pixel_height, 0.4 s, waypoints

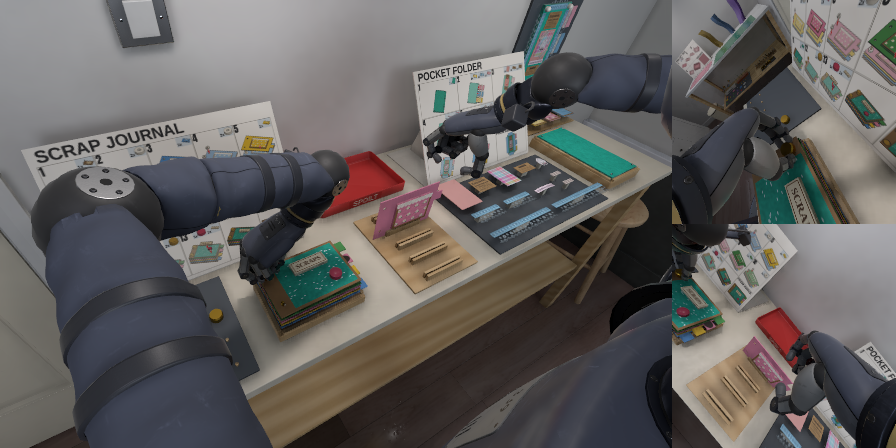R 234 380 556, 0 100 0, -77 -1 64, 23, tips 16 20 107, 17 74 107, 6 44 74, -10 40 66, -22 39 59. L -97 520 413, 0 100 1, 88 0 48, 16, tips 15 -31 123, 24 -62 125, 5 -62 125, -10 -42 56, -22 -42 51. Base. Camera 598, 4 69 72, 100 -6 0

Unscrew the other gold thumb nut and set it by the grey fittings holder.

R448169219500500500499t500500500i500500500m500500500r500500500l500500500 L266270079499491500486t502479493i498511496m500510496r500499499l500500500 B500500500
